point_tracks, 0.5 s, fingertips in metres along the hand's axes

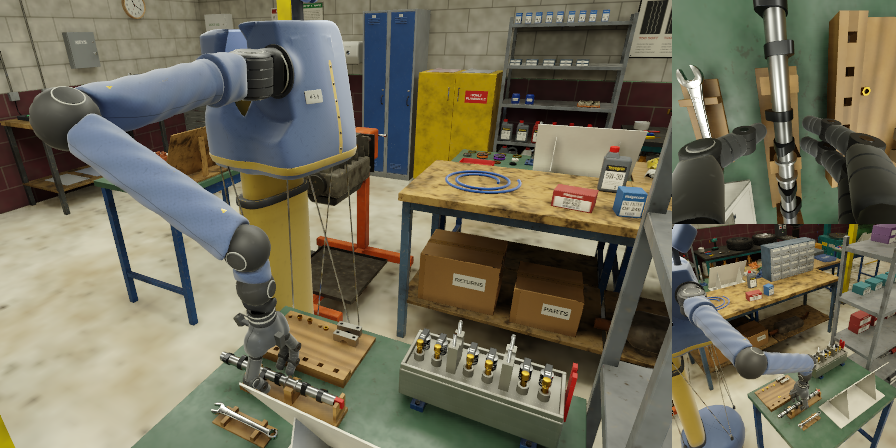R -141 350 993, 7 86 51, 58 -46 68, 45, tips 0 -34 176, 15 33 178, -15 33 178. Camera 763, -2 -91 -41
0: (265.9, 337.1, 0.932)
1: (264.2, 384.4, 0.971)
2: (283.2, 364.9, 1.016)
3 thumb: (0.000, -0.034, 0.176)
4 index: (0.015, 0.033, 0.178)
5 middle: (-0.015, 0.033, 0.178)

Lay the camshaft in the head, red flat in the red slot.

0: (266.0, 337.1, 0.932)
1: (266.2, 382.6, 0.975)
2: (281.6, 366.6, 1.011)
3 thumb: (0.000, -0.028, 0.176)
4 index: (0.015, 0.026, 0.178)
5 middle: (-0.015, 0.025, 0.178)
